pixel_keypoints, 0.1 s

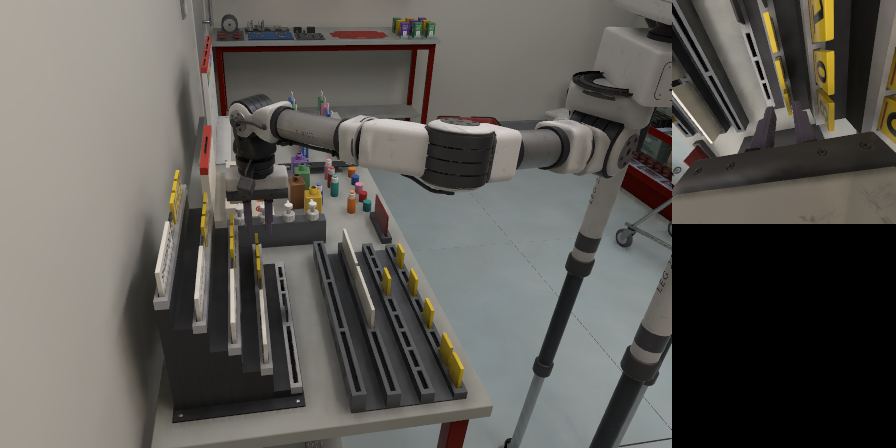R -148 7 992, -3 85 52, -98 6 -16, 24. Base. Camera 656, 3 -86 -52

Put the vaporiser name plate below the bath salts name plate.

R442408503455492503432494503 B500500500
